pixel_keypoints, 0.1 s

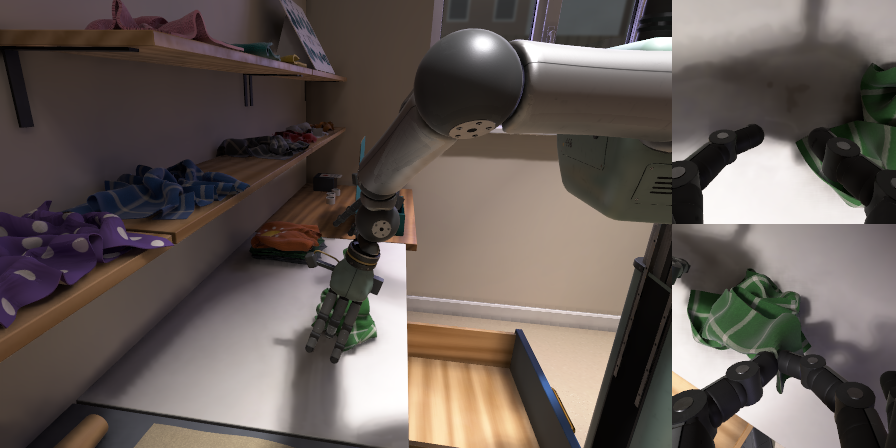R 59 32 933, -47 88 6, -45 -30 84, 0, tips 0 -13 142, 23 89 140, 0 1 146, -23 78 145. L -5 197 772, -33 87 36, 21 -31 93, 30, tips 0 26 144, 23 -102 130, 0 -22 146, -23 -100 131. Base. Camera 1268, 2 -95 -32

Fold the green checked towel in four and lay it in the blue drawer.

R548452500526521500522517500t500526485i500501500m500460463r500501499 L520573522502637520498661513t500502500i500499500m500496501r500499498 B500500500
